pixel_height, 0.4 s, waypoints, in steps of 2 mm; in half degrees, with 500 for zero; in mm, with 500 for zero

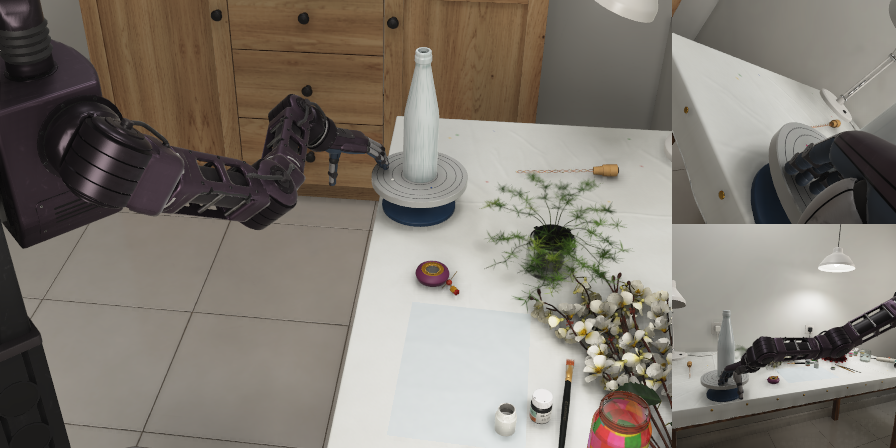R 14 987 1532, 17 98 8, 90 -19 39, 81, tips 13 -11 103, 18 90 104, 3 90 105, -10 90 102, -23 88 85. Camera 1809, -1 59 81, 100 2 0

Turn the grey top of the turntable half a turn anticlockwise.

R353176409499494502500t500500500i500500500m501494501r500500500l500500500
